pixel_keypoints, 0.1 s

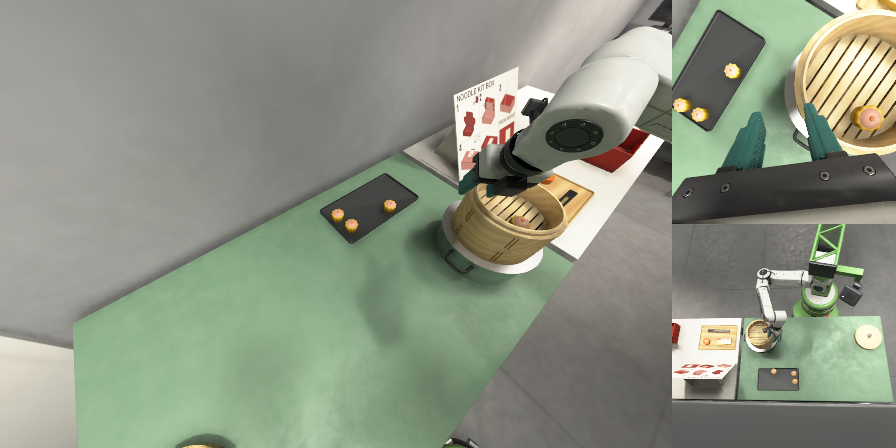R 294 -75 465, 7 21 97, 99 12 -10, 45. Base. Head -24 52. Camera 577, 0 -61 -79

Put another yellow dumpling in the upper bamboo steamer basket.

R641408558595443544627449545 B500500500 E501500
